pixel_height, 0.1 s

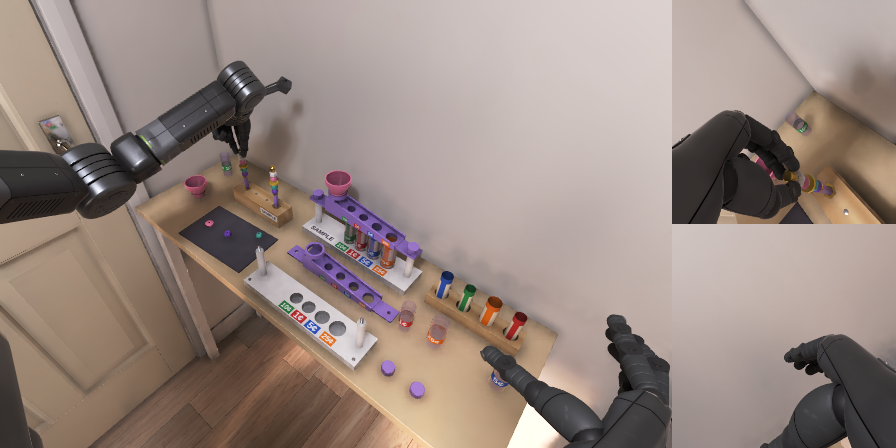R 213 323 185, -4 29 96, 96 -24 11, 96, tips 15 -12 123, 21 106 124, 4 106 125, -13 107 122, -28 104 102. L -221 497 794, 0 100 0, 58 0 -81, 7, tips 15 -35 125, 24 -58 126, 6 -58 126, -10 -40 66, -22 -39 59. Base. Camera 659, 1 68 73, 100 -2 0

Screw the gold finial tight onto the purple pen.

R554343336500500500500 L240148162500511500493t500496499i500507499m500506499r500500500l501500499 B500500500
